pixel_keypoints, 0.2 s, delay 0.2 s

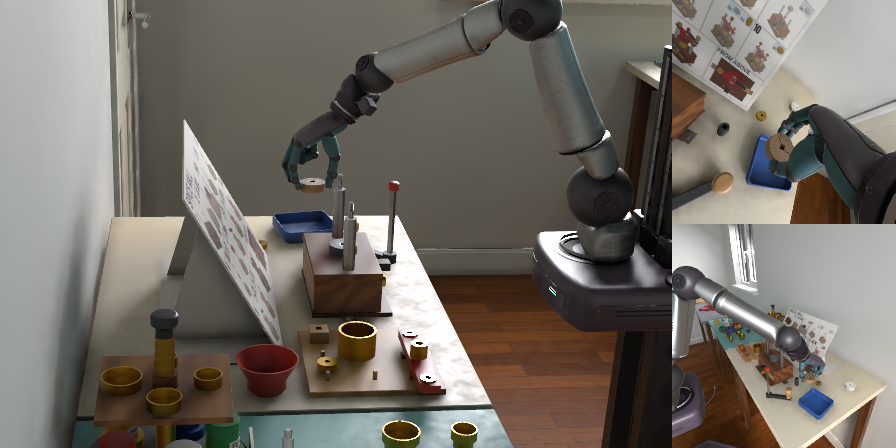R -45 -81 2124, -4 94 35, -99 1 -13, 41, tips 15 17 125, 24 73 126, 6 73 126, -11 43 56, -22 42 51. Base. Camera 801, 4 -93 -35

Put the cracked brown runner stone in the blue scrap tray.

R471382531481469530457469531t500509499i500496499m500495498r500500500l500500501 B500500500
